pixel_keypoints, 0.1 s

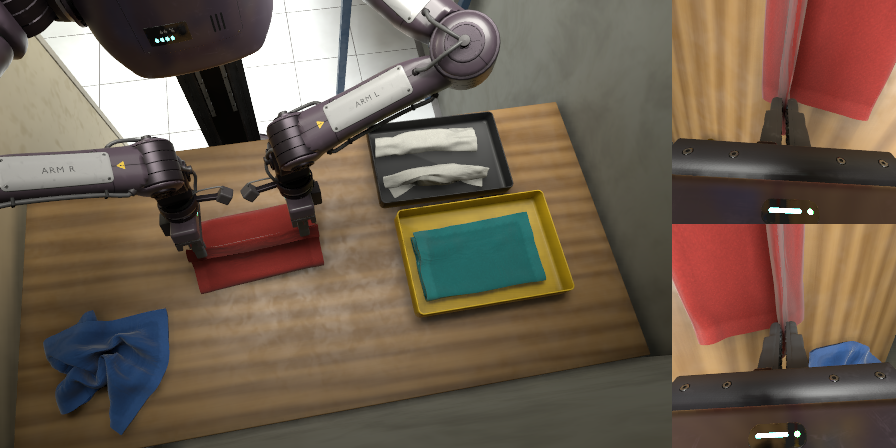R -278 53 942, 6 64 77, 24 73 -63, 4. L -68 9 964, 6 64 77, -25 -73 63, 4. Base. Camera 1012, 3 -33 -94

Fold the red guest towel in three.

R347467529365523521366533524 L457434529465491521466500524 B500500500
